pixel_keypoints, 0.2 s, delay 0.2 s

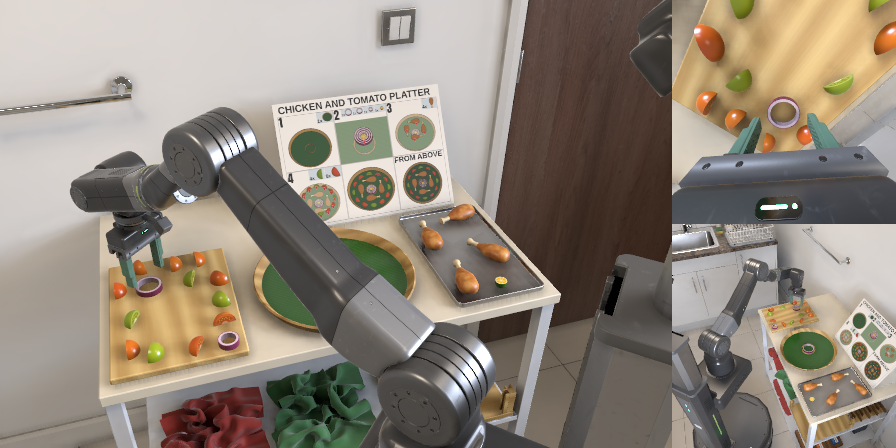R -389 96 1307, 1 83 56, -49 49 -72, 66. Base. Camera 866, -1 -83 -56

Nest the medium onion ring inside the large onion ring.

R300506508325561507296595508
